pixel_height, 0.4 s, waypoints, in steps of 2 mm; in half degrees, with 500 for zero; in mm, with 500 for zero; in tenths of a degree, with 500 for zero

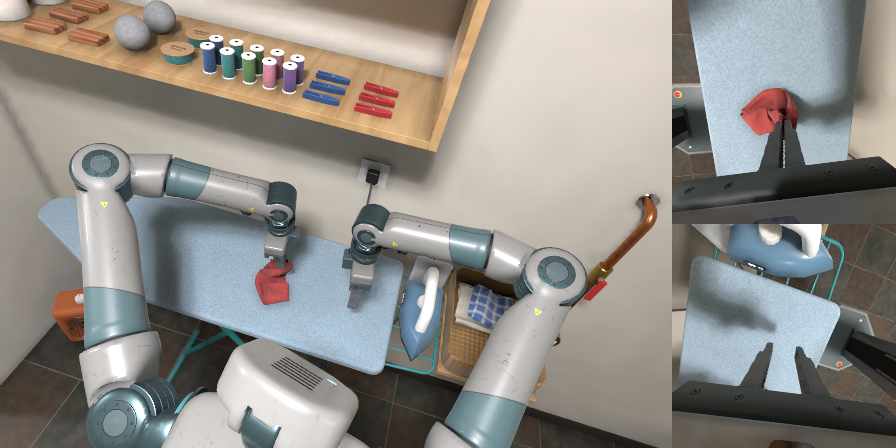R 142 853 573, 0 100 0, -10 0 -100, 40. L -49 871 678, 1 99 14, 14 -14 98, 4. Base. Camera 1844, 8 72 69, 99 -11 0

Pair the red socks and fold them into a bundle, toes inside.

R352295495 L277281471507489498496 B500500500
